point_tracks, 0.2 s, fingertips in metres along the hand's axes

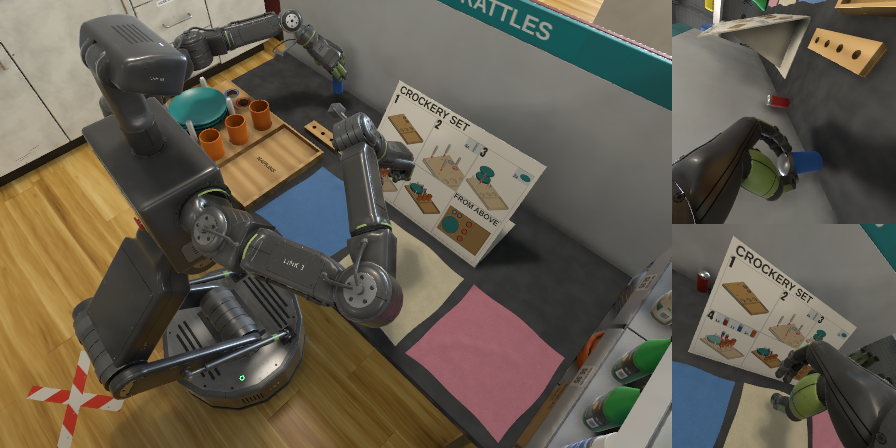R 116 -104 965, 0 57 82, 87 -40 28, 21, tips 15 29 124, 24 65 125, 7 65 125, -10 40 66, -21 39 59. L 1 -488 1384, 37 20 91, -70 -59 41, 29, tips 15 -25 124, 23 -68 125, 6 -69 125, -10 -42 58, -22 -41 53. Base. Camera 1753, 0 -57 -82
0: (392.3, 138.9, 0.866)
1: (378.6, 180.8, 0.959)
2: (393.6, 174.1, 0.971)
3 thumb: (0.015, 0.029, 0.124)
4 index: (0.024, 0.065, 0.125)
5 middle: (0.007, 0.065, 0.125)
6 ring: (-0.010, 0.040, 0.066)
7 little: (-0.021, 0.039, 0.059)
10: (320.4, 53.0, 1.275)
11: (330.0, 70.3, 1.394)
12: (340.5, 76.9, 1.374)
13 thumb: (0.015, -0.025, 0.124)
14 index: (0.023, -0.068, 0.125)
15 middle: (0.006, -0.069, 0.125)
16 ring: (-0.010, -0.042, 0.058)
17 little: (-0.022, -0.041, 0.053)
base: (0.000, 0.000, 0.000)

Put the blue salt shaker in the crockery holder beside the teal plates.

0: (392.2, 138.9, 0.866)
1: (378.6, 180.8, 0.959)
2: (393.6, 174.1, 0.971)
5 middle: (0.007, 0.066, 0.124)
6 ring: (-0.010, 0.040, 0.065)
7 little: (-0.021, 0.039, 0.060)
10: (314.5, 48.6, 1.263)
11: (326.4, 67.5, 1.378)
12: (333.6, 72.1, 1.364)
13 thumb: (0.015, -0.030, 0.123)
14 index: (0.024, -0.066, 0.124)
15 middle: (0.006, -0.067, 0.124)
16 ring: (-0.011, -0.042, 0.058)
17 little: (-0.021, -0.040, 0.054)
